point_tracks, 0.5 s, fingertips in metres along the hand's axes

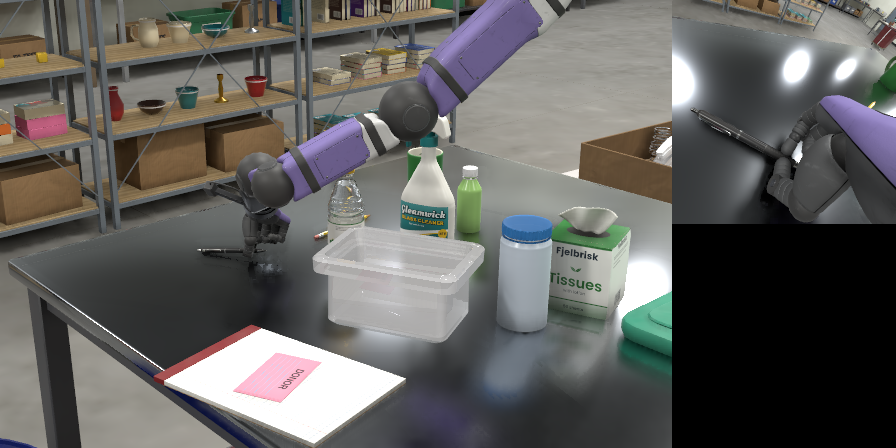R -158 58 1887, -19 90 38, 24 -34 91, 0, tips 18 37 104, 20 56 103, 6 33 77, -8 29 70, -17 30 62. Base. Camera 705, -1 -94 -34
0: (261.8, 195.7, 1.841)
1: (249.8, 255.6, 1.878)
2: (253.1, 251.8, 1.896)
3 thumb: (0.018, 0.037, 0.104)
4 index: (0.020, 0.056, 0.103)
5 middle: (0.006, 0.033, 0.077)
6 ring: (-0.008, 0.029, 0.070)
7 little: (-0.017, 0.030, 0.062)
base: (0.000, 0.000, 0.000)

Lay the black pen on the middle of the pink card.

0: (256.8, 185.8, 1.833)
1: (239.2, 244.3, 1.871)
2: (242.7, 240.6, 1.889)
3 thumb: (0.018, 0.039, 0.102)
4 index: (0.019, 0.053, 0.102)
6 ring: (-0.008, 0.029, 0.069)
7 little: (-0.016, 0.031, 0.063)
